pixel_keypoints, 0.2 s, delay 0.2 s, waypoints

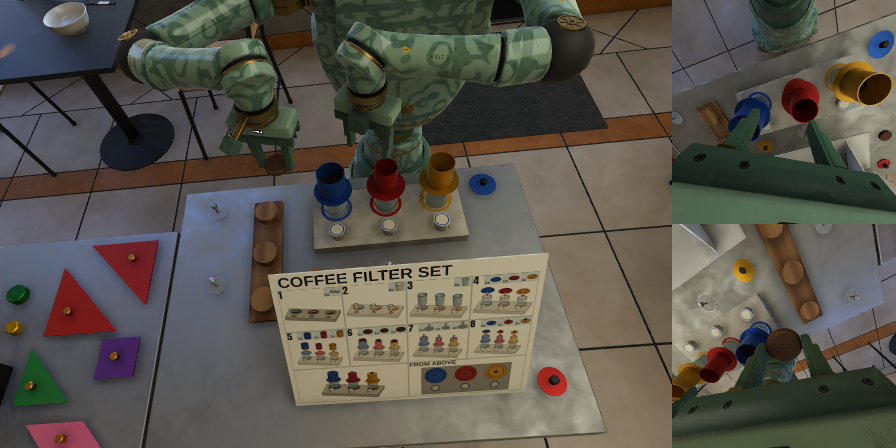R -114 -118 784, 9 51 85, -97 -13 18, 47. L 64 -155 816, 9 51 86, 88 37 -31, 66. Base. Camera 838, -9 -51 -85

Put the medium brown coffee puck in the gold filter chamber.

R423337500454409501424404499 L531312500550392501513373499 B500530469
